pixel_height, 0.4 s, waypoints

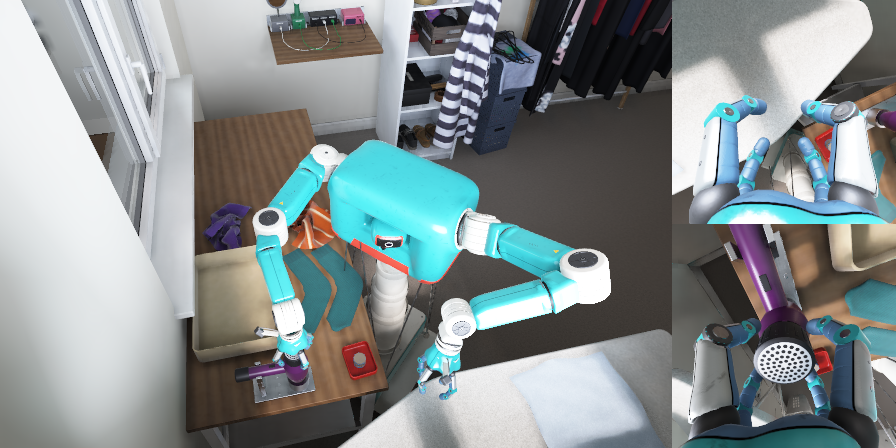R -121 1193 589, 0 100 0, 80 0 60, 68, tips 0 -41 123, 40 0 123, 0 41 123, -40 0 123. L 235 1102 463, -17 93 -33, -81 -32 -49, 53, tips 0 33 123, 34 0 123, 0 -34 123, -33 0 123. Base. Camera 1382, 0 74 67, 100 0 0

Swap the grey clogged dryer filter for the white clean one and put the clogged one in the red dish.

R293353189500500500487t500506499i495500500m500494499r506500500 L432384280500500500501t500500500i500500500m500501500r500500500 B500500501
